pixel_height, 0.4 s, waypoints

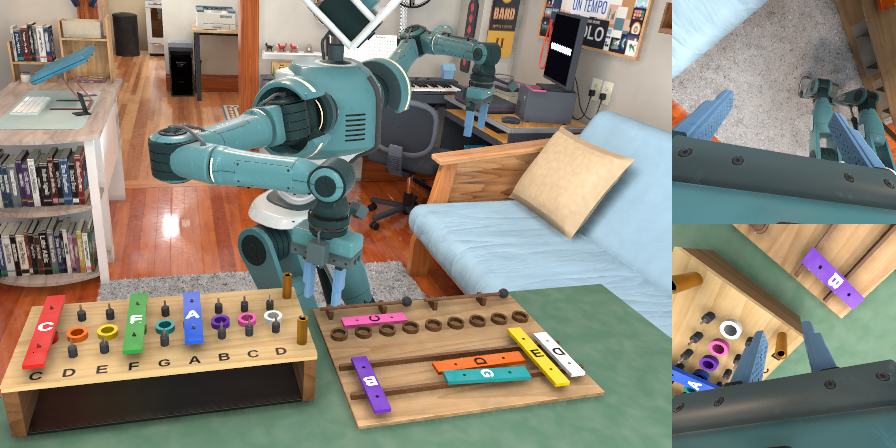R 9 519 860, -2 100 0, 91 2 -42, 40. L 427 410 1644, 0 100 0, -51 0 -86, 110. Base. Camera 704, 3 41 91, 100 -6 0

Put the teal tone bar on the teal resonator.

R409321135500555498500 L474127294 B500500500
